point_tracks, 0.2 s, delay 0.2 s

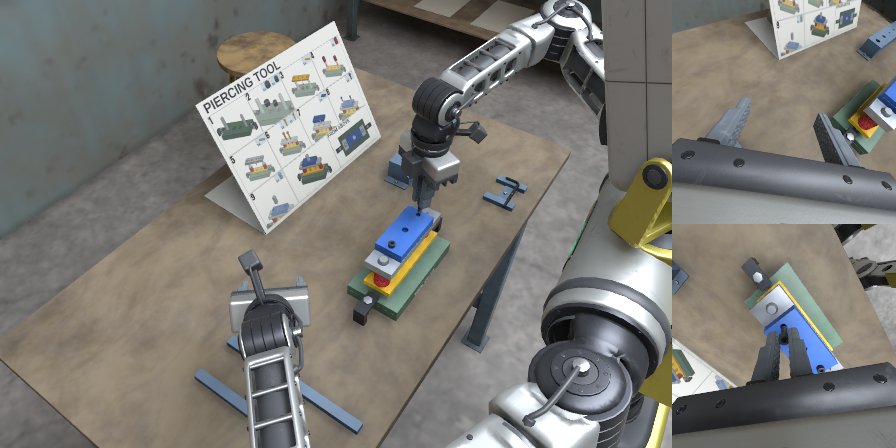R 157 -47 1016, 0 68 73, 48 64 -60, 12. L -101 101 890, -8 -21 97, 99 -7 7, 76. Base. Camera 879, 0 -68 -73
0: (429.0, 145.6, 0.928)
1: (415.8, 191.8, 1.026)
2: (425.8, 202.5, 1.007)
10: (269.2, 313.8, 0.773)
11: (301.5, 283.7, 0.893)
12: (241.3, 288.6, 0.886)
base: (0.000, 0.000, 0.000)

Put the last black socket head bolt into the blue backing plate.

0: (427.7, 150.1, 0.937)
1: (416.6, 197.4, 1.031)
2: (422.8, 204.1, 1.019)
10: (269.1, 313.5, 0.773)
11: (301.4, 283.4, 0.893)
12: (241.3, 288.4, 0.886)
